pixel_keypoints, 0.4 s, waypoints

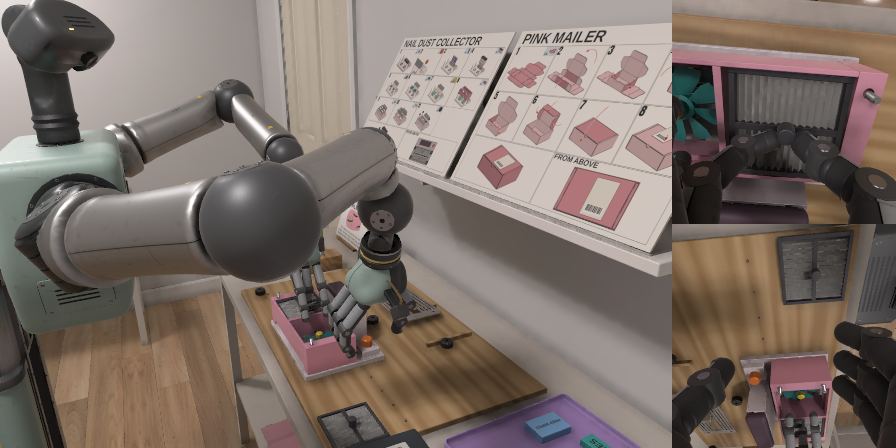R 57 174 840, -5 84 54, -93 16 -34, 74, tips 0 -47 145, 23 45 147, 0 45 147, -23 45 147. L -71 160 1131, 4 95 31, -38 -27 88, 8, tips 0 15 144, 23 -80 144, 0 -11 146, -23 -80 144. Base. Camera 614, -4 -95 -32

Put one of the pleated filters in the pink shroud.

R541571500561648501506670499t500499500i500500500m500500500r500500500 L463534501465609498468614504t500496499i500499499m500509497r500500500 B500500500
